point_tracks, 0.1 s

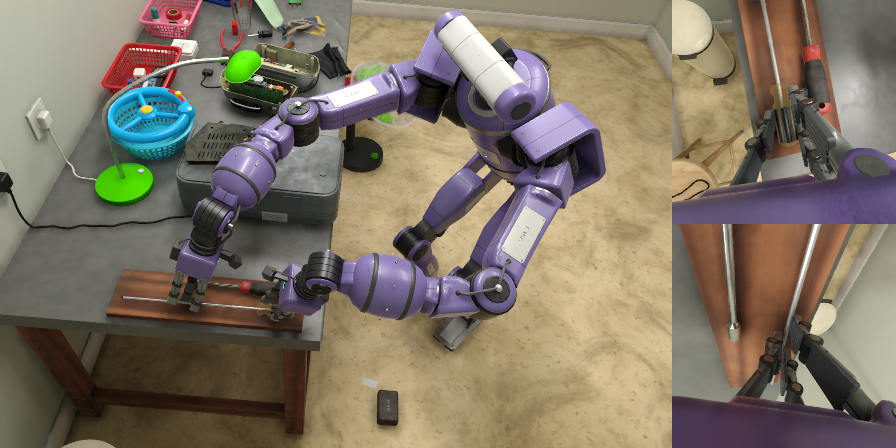R -352 176 1277, -38 77 52, -5 54 -84, 4. L -135 196 1269, -45 41 79, 6 -87 49, 26. Camera 1141, 6 -65 -75
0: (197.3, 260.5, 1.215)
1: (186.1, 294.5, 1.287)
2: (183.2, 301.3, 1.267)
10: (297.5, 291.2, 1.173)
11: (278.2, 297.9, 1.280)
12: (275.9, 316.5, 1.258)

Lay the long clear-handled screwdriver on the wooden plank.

0: (197.0, 260.3, 1.215)
1: (186.9, 292.3, 1.294)
2: (182.3, 303.7, 1.260)
10: (297.3, 291.4, 1.173)
11: (277.9, 300.0, 1.277)
12: (276.1, 314.8, 1.260)
